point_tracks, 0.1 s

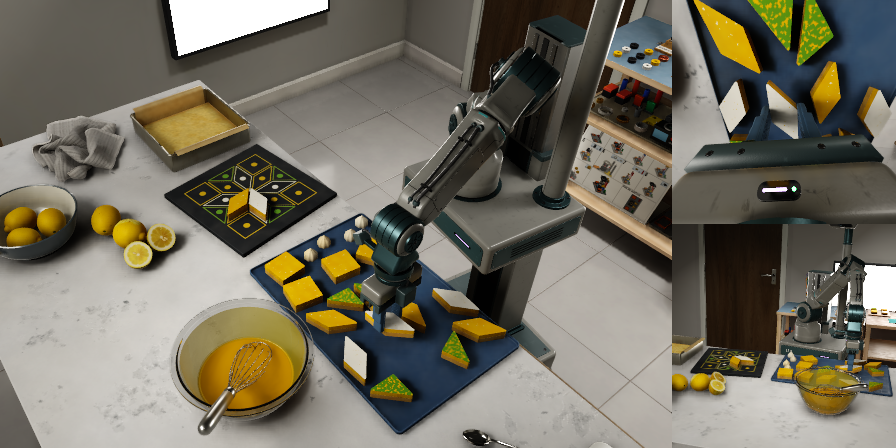R 97 177 1215, -2 75 67, 73 -44 51, 37. Base. Camera 1004, 1 -74 -67
0: (391.7, 272.8, 1.135)
1: (376.3, 325.4, 1.200)
2: (397.4, 309.6, 1.230)
base: (0.000, 0.000, 0.000)

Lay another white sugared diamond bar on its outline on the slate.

0: (378.3, 256.7, 1.142)
1: (365.3, 310.0, 1.207)
2: (384.6, 294.3, 1.237)
